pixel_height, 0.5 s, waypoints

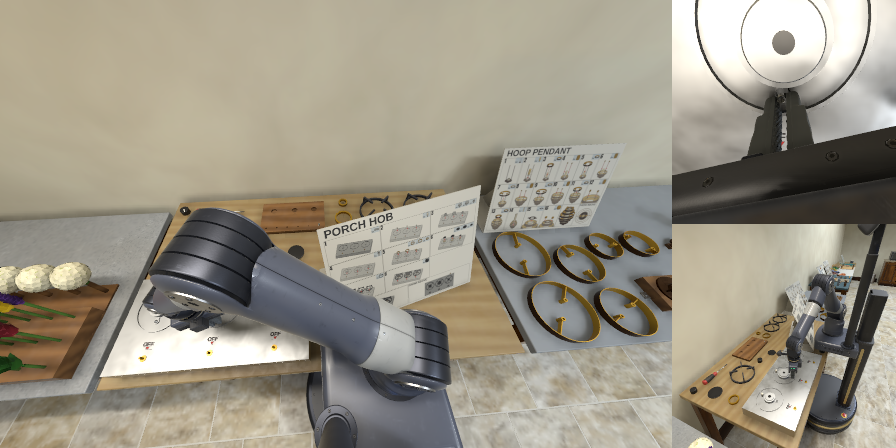R -354 698 160, 0 100 0, 92 0 39, 8. Base. Camera 778, 0 81 59, 100 0 0

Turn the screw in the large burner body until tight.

R212319080501629500504 B500500500
